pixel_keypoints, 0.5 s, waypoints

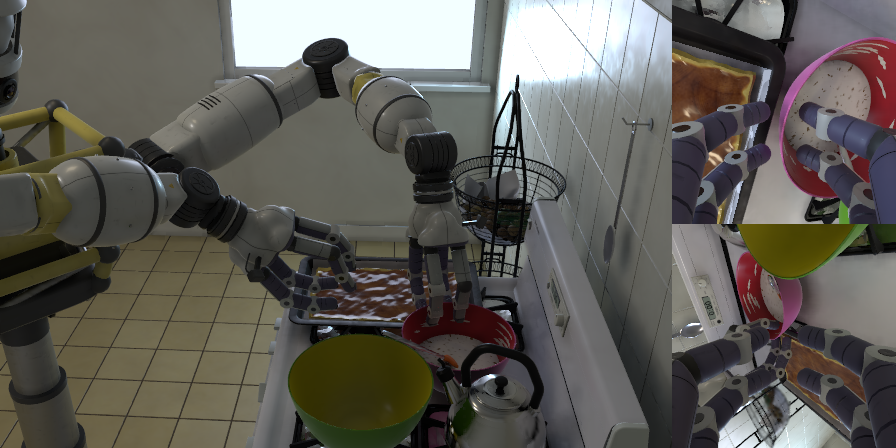R 2 116 1476, 80 48 36, -61 61 51, 33, tips 29 -29 234, 29 29 234, -29 29 234, -29 -29 234. L 224 184 1596, 8 98 17, 20 15 -97, 34, tips 29 30 235, 29 -29 235, -29 -29 235, -29 29 235. Camera 1038, -1 -88 -48

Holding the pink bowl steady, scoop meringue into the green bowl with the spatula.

R451543500507576501493596499t500500500i500500501m500501501r500499501 L599545500606630504600622496t500494500i500506500m500505500r500495500
